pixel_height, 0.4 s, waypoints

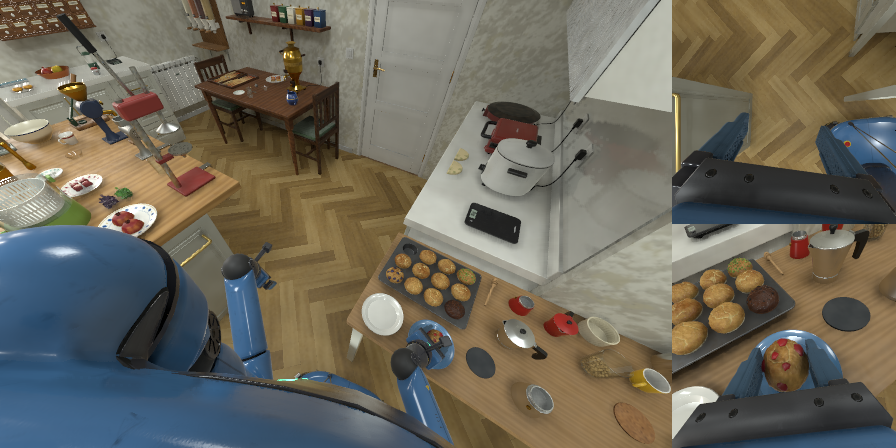R 332 812 184, 68 60 42, 52 0 -85, 59. L -264 739 376, -2 93 38, 74 26 -61, 94. Base. Camera 872, 0 77 64, 100 0 0

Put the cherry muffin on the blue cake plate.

R435338052500500500499 L262274133 B500500500
